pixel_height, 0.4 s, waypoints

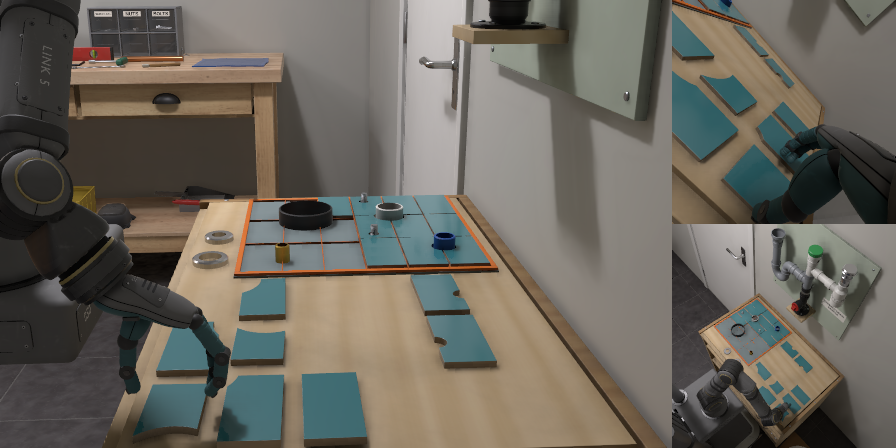R -154 357 615, 1 100 0, 100 -1 3, 60, tips 13 3 104, 18 76 105, 4 76 105. Base. Camera 406, 0 31 95, 100 0 0

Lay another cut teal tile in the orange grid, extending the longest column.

R173395033500500500501t500500500i500500500m500500500 B500500500
